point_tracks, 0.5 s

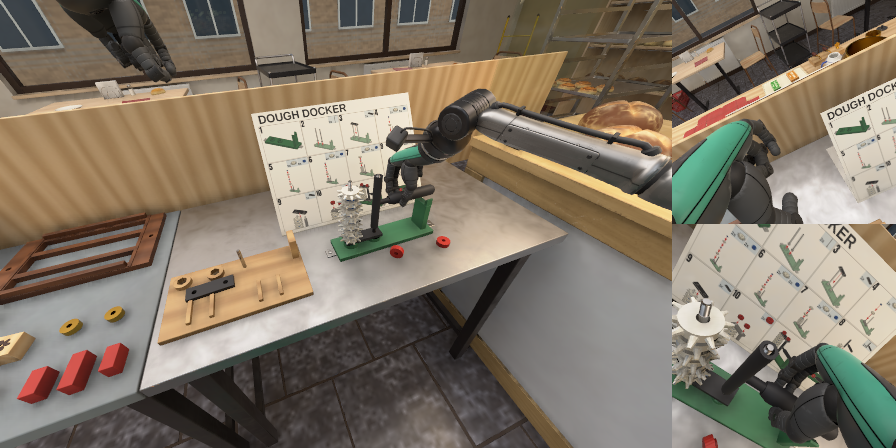R 141 -60 541, 2 79 62, -35 -57 74, 18, tips 15 30 124, 23 63 125, 6 63 125, -10 43 56, -22 42 51. L -255 -223 378, 29 67 68, 35 59 -73, 30, tips 16 -16 107, 16 -78 108, 7 -43 74, -10 -40 66, -21 -39 59. Base. Head 10 24. Camera 419, -5 -77 -64
0: (406.6, 142.9, 0.466)
1: (402.6, 200.3, 0.527)
2: (393.4, 192.0, 0.555)
3: (0.015, 0.030, 0.124)
4: (0.023, 0.063, 0.125)
5: (0.006, 0.063, 0.125)
6: (-0.010, 0.043, 0.056)
7: (-0.022, 0.042, 0.051)
10: (98.5, -25.0, 0.296)
11: (169.5, 82.8, 0.360)
12: (174.2, 77.7, 0.396)
13: (0.016, -0.016, 0.107)
14: (0.016, -0.078, 0.108)
15: (0.007, -0.043, 0.074)
16: (-0.010, -0.040, 0.066)
17: (-0.021, -0.039, 0.059)
base: (0.000, 0.000, 0.000)
head: (0.174, 0.418)

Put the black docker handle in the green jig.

0: (405.6, 149.6, 0.474)
1: (400.0, 203.7, 0.540)
2: (394.5, 198.5, 0.557)
3: (0.016, 0.051, 0.117)
4: (0.022, 0.052, 0.122)
5: (0.006, 0.052, 0.121)
6: (-0.011, 0.042, 0.056)
10: (98.3, -25.1, 0.296)
11: (169.4, 82.8, 0.360)
12: (174.2, 77.7, 0.396)
13: (0.015, -0.016, 0.107)
15: (0.007, -0.044, 0.073)
16: (-0.010, -0.040, 0.065)
head: (0.172, 0.419)
